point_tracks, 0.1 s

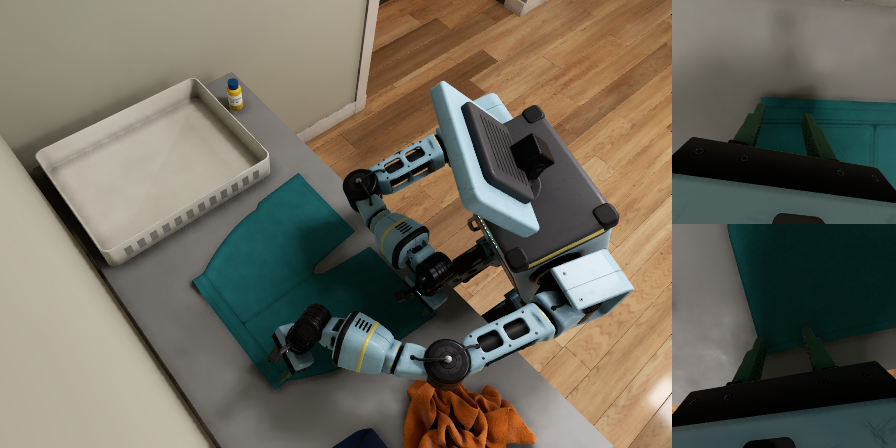R 228 222 1438, -6 53 85, -64 -67 38, 50. L -151 366 1321, -47 66 59, -50 -75 43, 50. Base. Camera 1367, 6 -53 -84
0: (426.3, 284.6, 1.336)
1: (426.2, 312.5, 1.425)
2: (408.5, 294.0, 1.451)
10: (295.9, 342.3, 1.250)
11: (269.5, 355.1, 1.336)
12: (281.9, 379.0, 1.305)
base: (0.000, 0.000, 0.000)

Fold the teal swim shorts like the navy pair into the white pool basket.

0: (428.5, 287.3, 1.336)
1: (428.6, 315.2, 1.424)
2: (410.8, 296.8, 1.451)
10: (293.9, 343.4, 1.252)
11: (267.1, 356.4, 1.336)
12: (279.6, 380.3, 1.306)
